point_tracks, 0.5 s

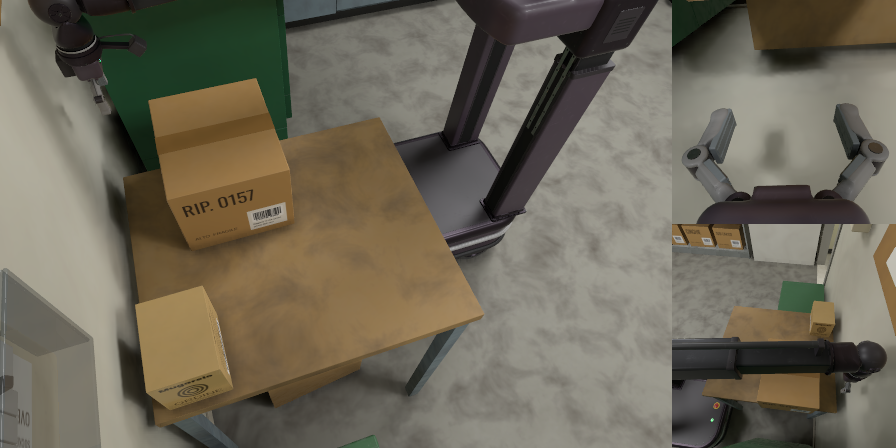R -431 -235 886, -2 53 85, 32 80 -50, 70. Camera 935, 2 -53 -85
0: (76.4, 42.4, 0.784)
1: (102.6, 81.6, 0.908)
2: (106.5, 113.9, 0.863)

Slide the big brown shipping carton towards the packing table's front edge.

0: (86.3, 61.7, 0.817)
1: (110.3, 97.0, 0.941)
2: (114.4, 128.9, 0.896)
